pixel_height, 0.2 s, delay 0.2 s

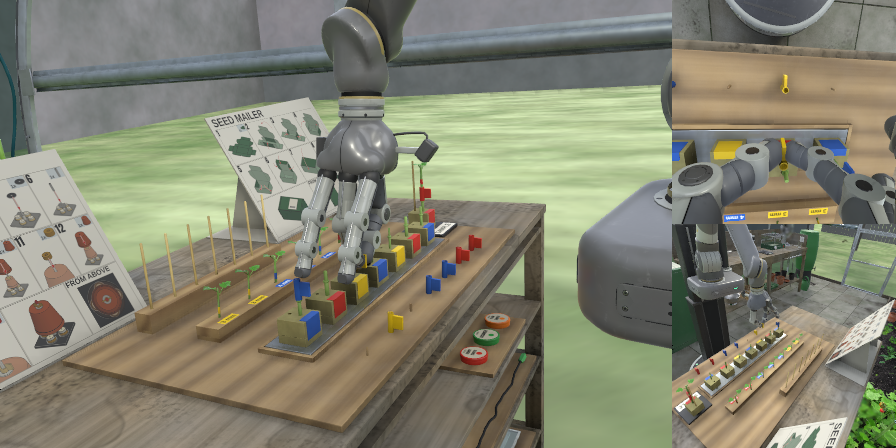R 11 264 821, -8 99 -10, -47 -13 -87, 0, tips 0 -12 175, 30 98 176, 0 9 177, -30 98 176. Camera 381, -2 26 96, 100 8 0

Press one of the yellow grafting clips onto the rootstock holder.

R352228130499500497501t500512495i500500500m500481490r500500500
